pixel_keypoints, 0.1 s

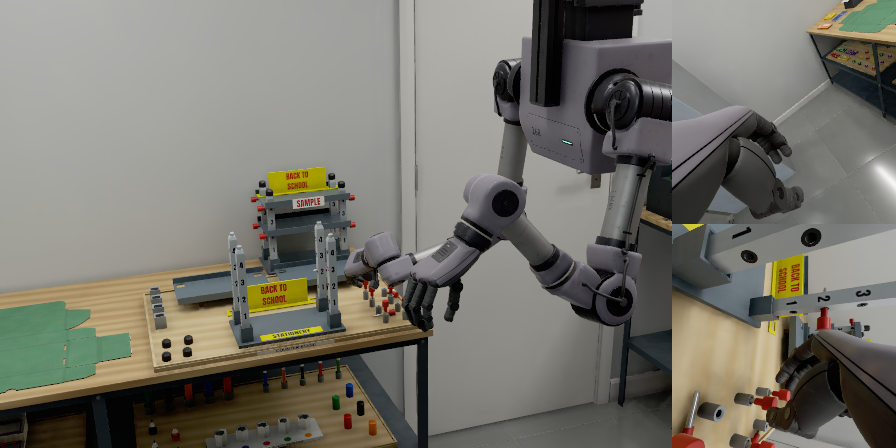R 85 162 2116, 35 52 78, -88 -12 47, 29, tips 15 25 125, 22 69 125, 5 69 126, -11 40 66, -27 38 59. L 163 154 1299, 4 95 30, 96 -12 25, 38, tips 15 -21 124, 23 -73 125, 5 -73 125, -13 -74 122, -34 -74 109. Base. Camera 1738, -4 -95 -31

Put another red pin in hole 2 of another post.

R517558504t500500500i500500500m500500500r500500500l500500500 L596535500613632501579640500t500501500i500500500m500500500r500500500l500500500
